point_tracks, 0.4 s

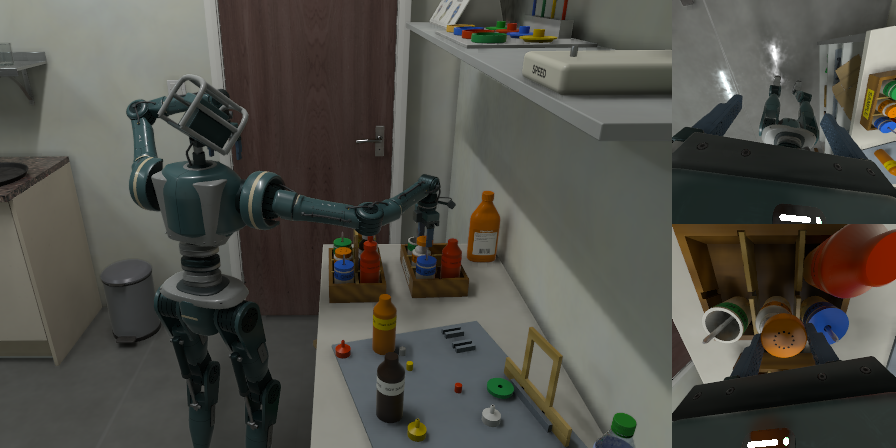R 316 56 1874, 1 91 40, 26 39 -88, 57. L -416 -259 1978, 1 91 41, 92 15 -35, 110. Base. Camera 982, -1 -91 -41
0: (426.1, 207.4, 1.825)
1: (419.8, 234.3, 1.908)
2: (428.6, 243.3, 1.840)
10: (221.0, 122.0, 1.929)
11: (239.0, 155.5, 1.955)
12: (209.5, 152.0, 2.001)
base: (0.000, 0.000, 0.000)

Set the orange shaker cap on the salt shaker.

0: (425.9, 211.3, 1.835)
1: (420.3, 238.4, 1.914)
2: (428.0, 246.4, 1.854)
10: (221.0, 122.0, 1.929)
11: (239.0, 155.6, 1.955)
12: (209.5, 152.0, 2.001)
